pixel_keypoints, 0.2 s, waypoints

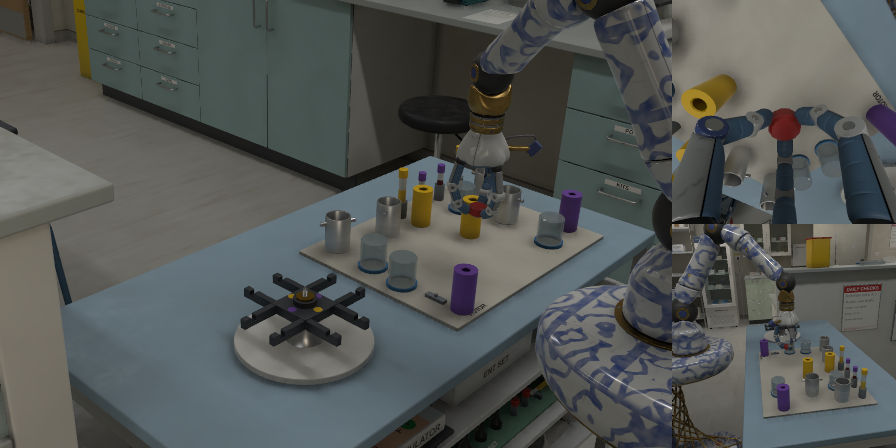R 256 -31 1560, -3 90 44, -49 37 -79, 26, tips 0 -21 145, 19 10 146, -17 11 146. Base. Camera 764, 3 -90 -44

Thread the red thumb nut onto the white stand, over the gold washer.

R628384477624472477619485478t500531480i460479465m536475467
